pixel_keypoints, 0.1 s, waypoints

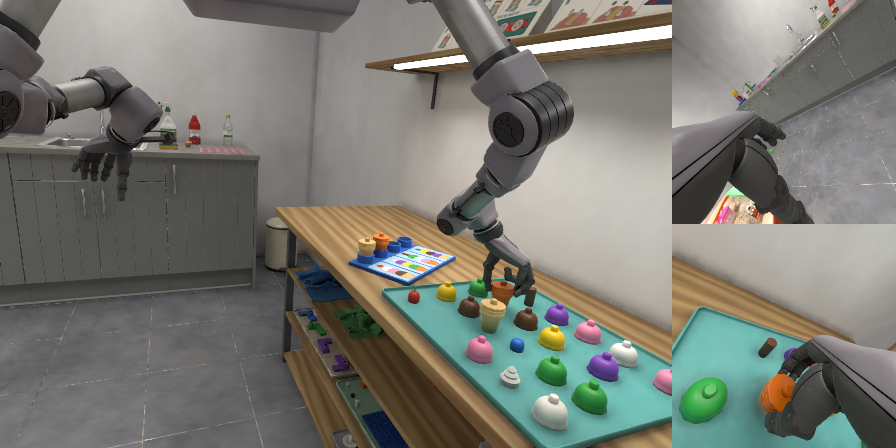R 395 151 959, -8 96 27, 98 12 -14, 45, tips 15 14 124, 23 74 125, 5 75 125, -11 40 64, -27 37 58. L -513 -87 923, -30 90 30, 73 42 -54, 96, tips 15 12 123, 26 -105 124, 5 -106 125, -16 -106 122, -40 -102 103. Base. Camera 1211, 8 -96 -27

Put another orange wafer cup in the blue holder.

R675522499654591499676596501t501505499i500497500m500496499r500500499l500500498 L282365502286456500264429501 B500500500
